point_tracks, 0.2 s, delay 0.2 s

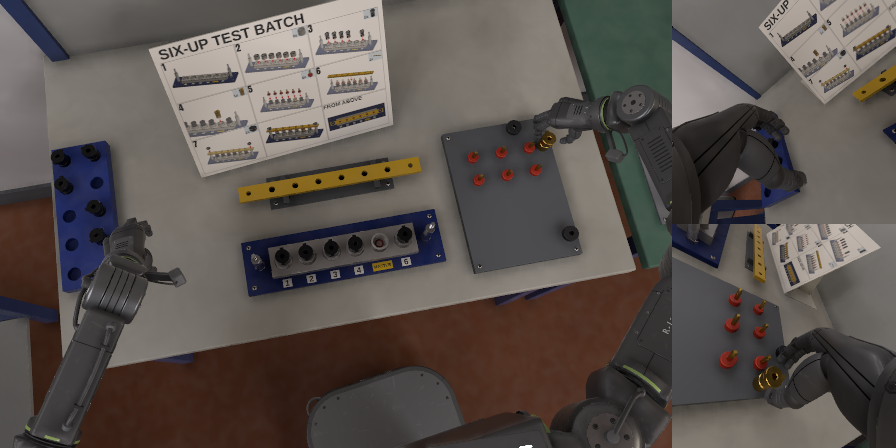R 433 -177 1197, 0 25 97, -92 -38 10, 35, tips 13 15 105, 20 62 105, 6 63 105, -8 33 56, -18 32 50. L -317 46 1009, 0 25 97, 30 92 -24, 52, tips 12 -7 104, 20 -72 105, 5 -72 105, -8 -34 55, -18 -33 50. Base. Camera 1170, 0 -25 -97
0: (574.0, 108.4, 1.081)
1: (564.2, 139.6, 1.194)
2: (537.9, 129.5, 1.200)
3: (0.013, 0.015, 0.105)
4: (0.020, 0.062, 0.105)
5: (0.006, 0.063, 0.105)
6: (-0.008, 0.033, 0.056)
7: (-0.018, 0.032, 0.050)
10: (122.6, 233.8, 0.893)
11: (152.1, 270.6, 1.000)
12: (142.5, 230.6, 1.018)
13: (0.012, -0.007, 0.104)
14: (0.020, -0.072, 0.105)
15: (0.005, -0.072, 0.105)
16: (-0.008, -0.034, 0.055)
17: (-0.018, -0.033, 0.050)
base: (0.000, 0.000, 0.000)

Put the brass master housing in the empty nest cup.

0: (572.1, 111.7, 1.093)
1: (559.1, 141.1, 1.207)
2: (539.9, 133.7, 1.211)
3: (0.013, 0.024, 0.105)
4: (0.020, 0.058, 0.106)
5: (0.006, 0.054, 0.105)
7: (-0.017, 0.032, 0.050)
10: (122.7, 233.7, 0.893)
11: (152.1, 270.6, 1.000)
12: (142.5, 230.6, 1.018)
13: (0.013, -0.007, 0.104)
17: (-0.017, -0.033, 0.050)
